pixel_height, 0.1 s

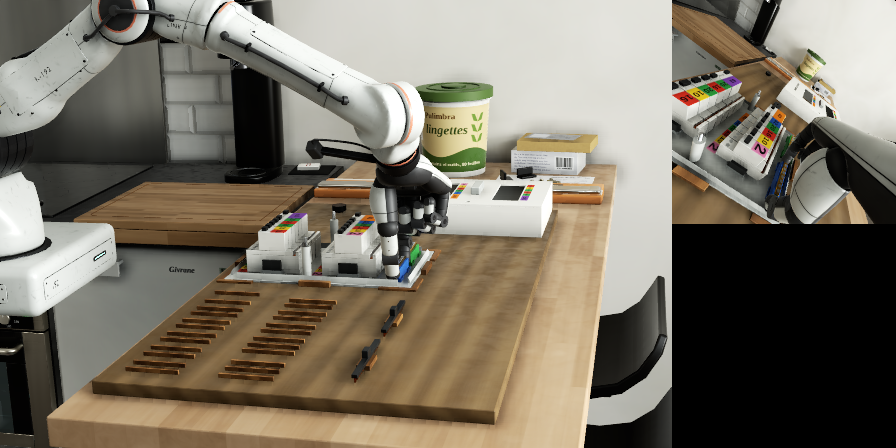R 80 496 1675, 1 100 4, 27 -4 96, 38, tips 22 25 176, 21 106 178, 9 64 89, -14 61 79, -31 60 72. Base. Camera 544, -1 25 97, 100 4 0

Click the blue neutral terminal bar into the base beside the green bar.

R398268033500500500485t502528495i503473494m500500500r500501500l501500500 B500500500
